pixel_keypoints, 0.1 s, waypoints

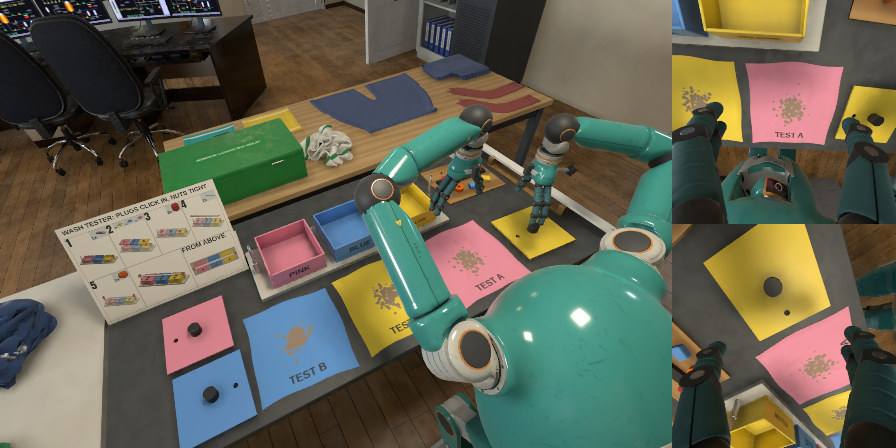R 557 -61 986, 4 73 68, -5 68 -73, 126, tips 0 -75 146, 12 74 147, -12 74 147. L 333 -68 929, 9 70 71, 90 -36 24, 126, tips 0 75 145, 12 -74 147, -12 -74 147. Base. Camera 850, -9 -70 -71

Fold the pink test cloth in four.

R704416497680445498699493498 L628408500 B500500500
